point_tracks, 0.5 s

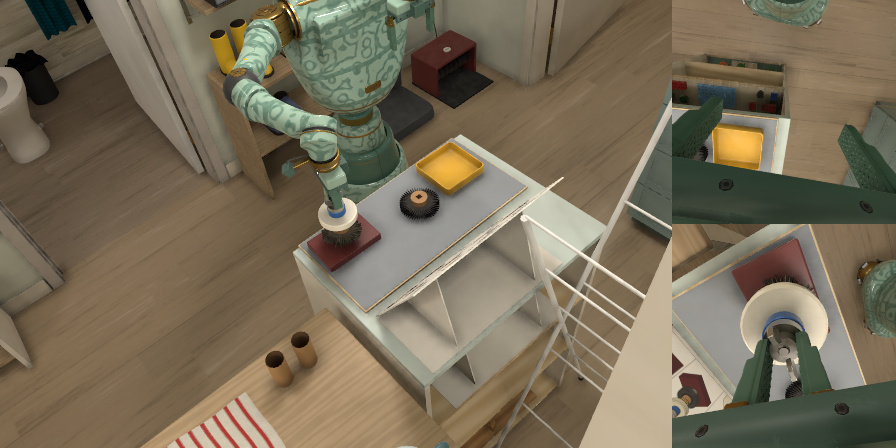R -3 -57 1413, 16 64 75, -42 -65 64, 23. L 203 -505 1601, 15 63 76, 84 -49 24, 110. Base. Camera 2113, -15 -63 -76
0: (324.9, 162.6, 1.323)
1: (337.5, 204.6, 1.399)
2: (329.9, 193.2, 1.427)
10: (408.0, -6.3, 1.510)
11: (430.2, 25.1, 1.617)
12: (390.9, 45.1, 1.586)
base: (0.000, 0.000, 0.000)

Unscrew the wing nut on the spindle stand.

0: (324.6, 162.3, 1.323)
1: (337.6, 199.2, 1.409)
2: (329.8, 197.9, 1.416)
